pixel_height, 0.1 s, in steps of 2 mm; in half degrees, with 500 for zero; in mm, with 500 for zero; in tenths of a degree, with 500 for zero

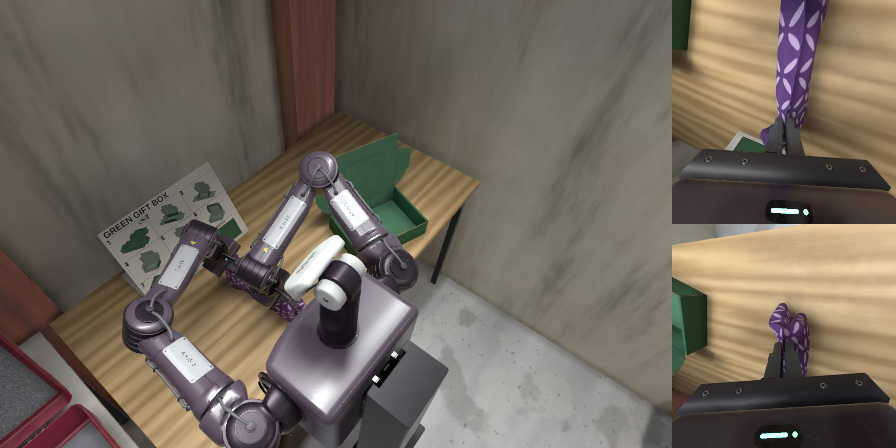R -140 1148 670, 19 94 28, -51 34 -79, 4. L -303 1147 777, 19 94 29, -52 34 -78, 4. Base. Camera 2073, 1 77 64, 100 -1 0

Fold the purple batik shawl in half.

R279300459500500500502 L229269459500500500502
